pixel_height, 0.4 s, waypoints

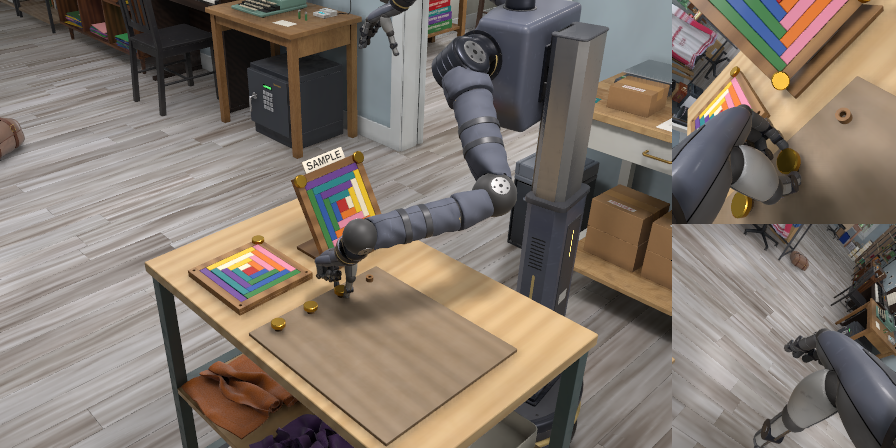R 108 601 1992, 0 100 0, -76 0 65, 96, tips 15 -12 123, 21 106 124, 4 106 125, -13 107 122, -28 104 102. L -6 961 1351, 0 100 0, 51 0 -86, 17, tips 15 -25 124, 15 -70 125, 6 -43 73, -10 -40 66, -21 -39 59. Base. Camera 992, -1 51 86, 100 2 0

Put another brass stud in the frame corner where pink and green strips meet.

R378047390 L341285035500500500483t501486497i501513497m500500497r500499497l500500498 B500500500
